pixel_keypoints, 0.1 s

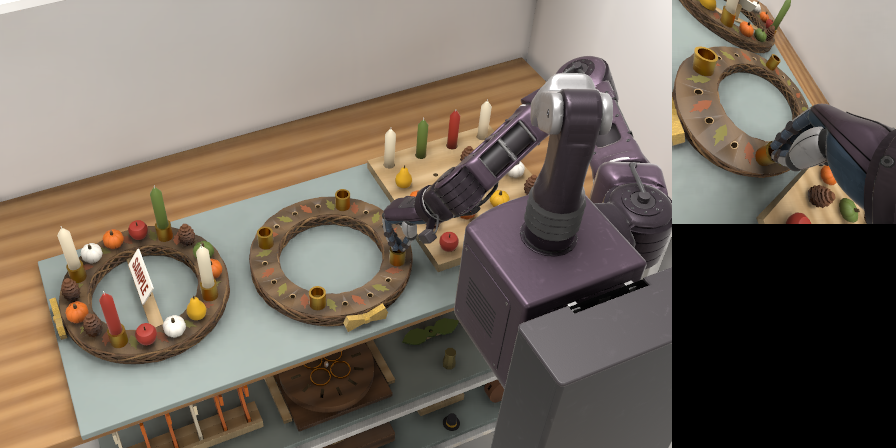R 111 35 1526, 1 69 72, -80 -42 42, 0, tips 13 32 104, 20 42 105, 5 44 105, -8 33 56, -18 33 50. Base. Camera 2074, -1 -69 -72

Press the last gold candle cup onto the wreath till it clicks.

R565456500567533499556523501t500505499i499499500m499496499r500500500l500500500 B500500500
